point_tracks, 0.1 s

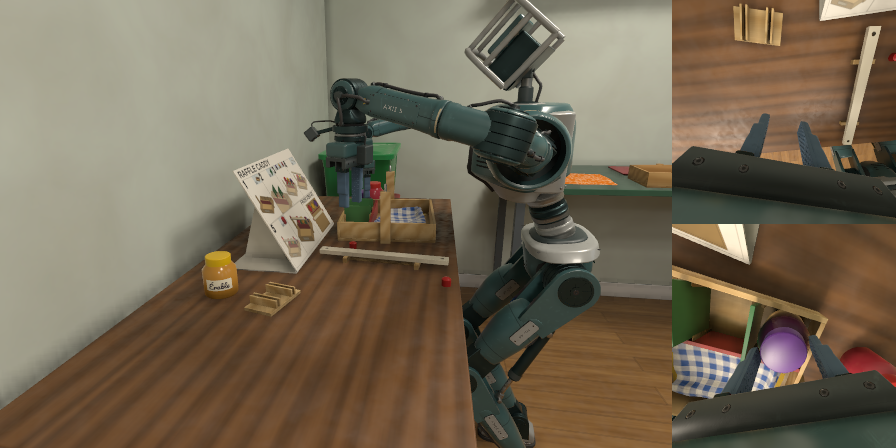R 93 -113 1540, 2 96 28, -35 -26 90, 68. L 30 -53 904, 2 95 30, 54 -26 80, 40. Base. Camera 1248, -3 -95 -30
0: (360.8, 157.6, 1.506)
1: (366.1, 193.8, 1.501)
2: (356.1, 189.0, 1.580)
10: (349.2, 139.9, 0.868)
11: (356.7, 194.9, 0.928)
12: (341.9, 201.0, 0.880)
base: (0.000, 0.000, 0.000)

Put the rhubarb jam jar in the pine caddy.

0: (361.1, 156.2, 1.505)
1: (366.4, 192.4, 1.500)
2: (356.3, 187.6, 1.579)
10: (349.2, 139.7, 0.868)
11: (356.8, 194.7, 0.928)
12: (341.9, 200.9, 0.880)
